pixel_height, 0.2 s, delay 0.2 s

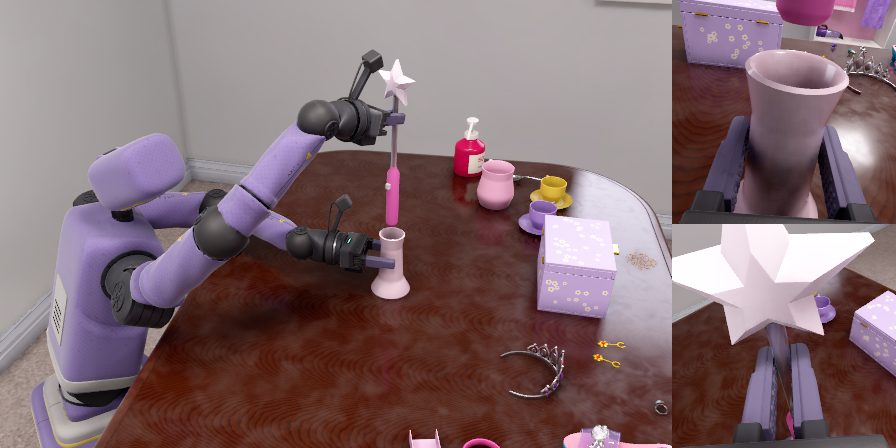R 91 465 1104, 69 26 67, 70 0 -72, 9. L 94 745 1103, 96 -1 -27, -27 0 -96, 43. Camera 822, -1 52 85, 100 1 0

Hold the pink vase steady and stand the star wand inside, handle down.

R393135322500500499491 L391255076500500500492
